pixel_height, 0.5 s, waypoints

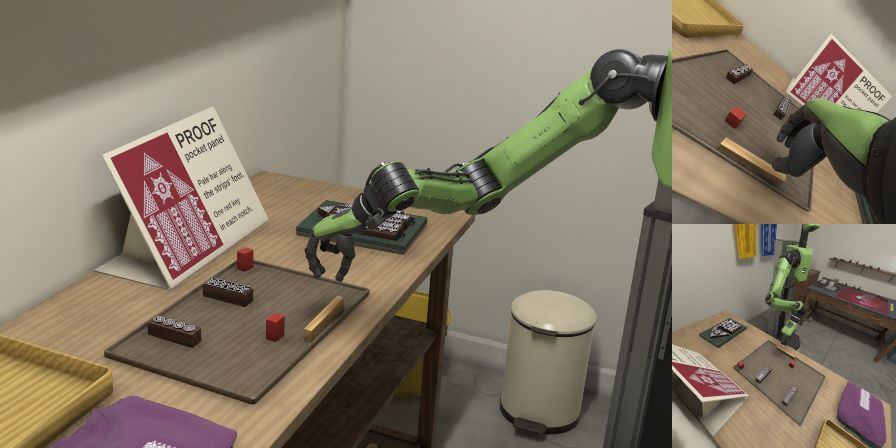R 13 741 1544, -4 100 7, -91 -6 40, 25, tips 15 27 124, 23 67 126, 6 67 125, -10 40 66. Base. Camera 854, 1 39 92, 100 -3 0

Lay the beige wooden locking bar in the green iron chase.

R325291073t500500500i500500500m500500500r500500500 B500500500
